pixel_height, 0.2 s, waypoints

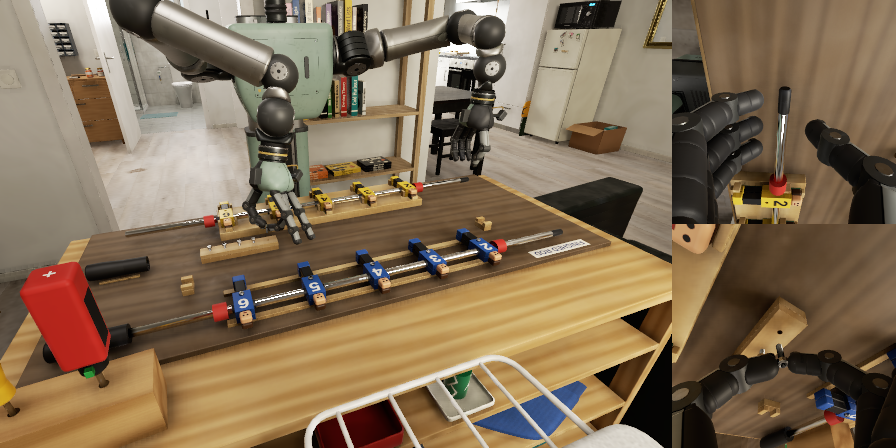R -153 366 661, -14 96 -26, 87 -1 -49, 5, tips 0 -13 128, 23 97 134, 0 10 131, -23 94 136. L 372 315 974, -7 100 -2, 33 0 -95, 34, tips 0 27 145, 23 -25 146, 0 -25 147, -23 -25 146. Base. Camera 424, -1 47 88, 100 2 0

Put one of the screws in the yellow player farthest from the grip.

R286214078500472500495t500502499i500497502m500496498r500497502 L468157109500499501501t500500500i500499500m500499500r500499500 B500500500
